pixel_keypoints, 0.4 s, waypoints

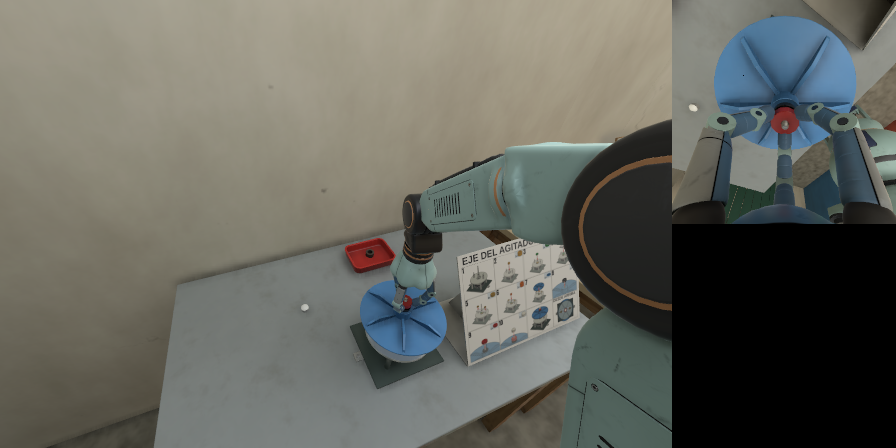R 164 179 623, 0 79 61, 34 58 -74, 27, tips 0 -21 146, 19 11 146, -18 12 146. Base. Camera 721, 0 -79 -61

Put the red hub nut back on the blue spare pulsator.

R576559502562598506573625498t500498500i502501500m498501500 B500500500
